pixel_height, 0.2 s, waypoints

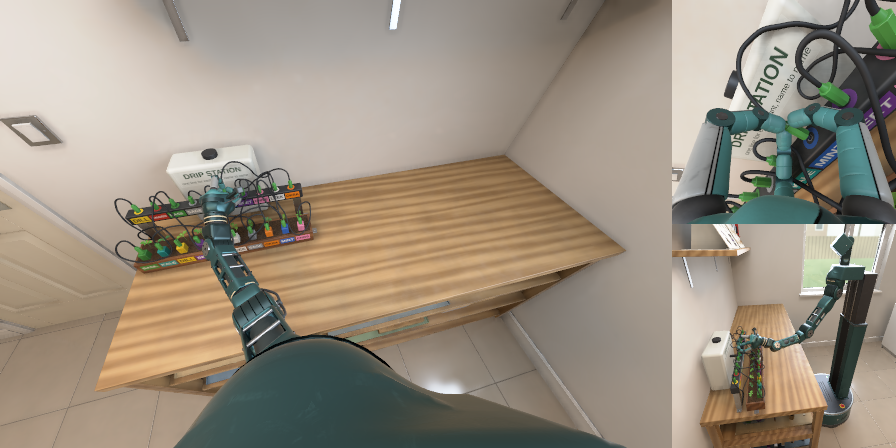R -385 510 588, -20 19 96, 4 98 -19, 7, tips 0 -8 133, 12 7 138, -12 7 138. Base. Camera 710, 0 77 64, 100 0 0

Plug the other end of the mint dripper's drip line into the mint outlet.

R224191183499499498493t500507495i480488483m520488483 B500500500
